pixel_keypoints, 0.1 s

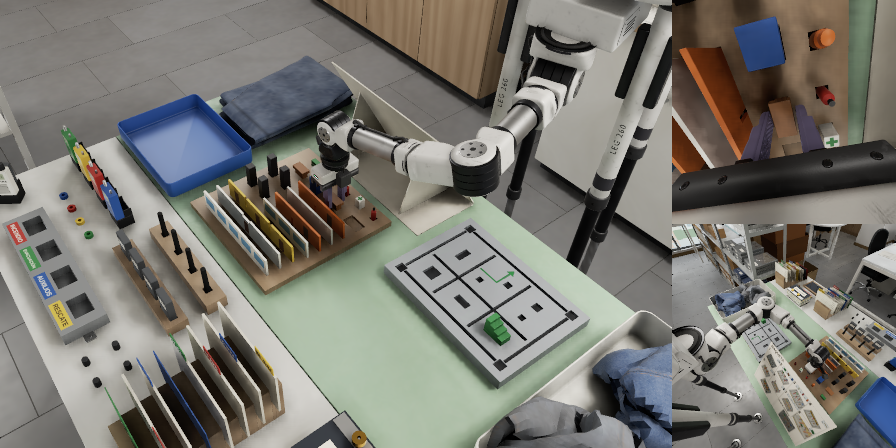R -3 -62 1602, 0 69 72, 80 -43 42, 30. Base. Camera 1138, 0 -70 -71

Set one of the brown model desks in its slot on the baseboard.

R498408500495464504502459496
